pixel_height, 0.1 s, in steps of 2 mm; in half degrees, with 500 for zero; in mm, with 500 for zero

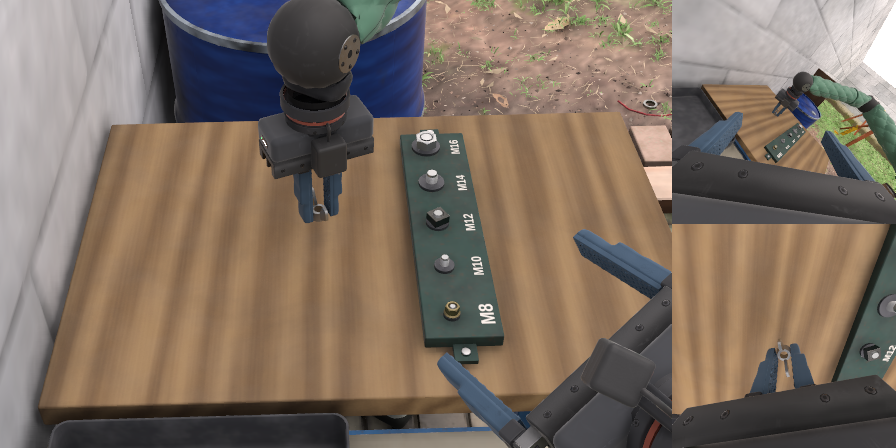R -29 670 762, 0 100 0, 92 0 39, 19. L 116 440 396, -48 23 85, 75 -40 53, 110. Camera 1575, -1 68 74, 100 1 0

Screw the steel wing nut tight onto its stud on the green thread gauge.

R356203461500460500481 L527311567500500500500
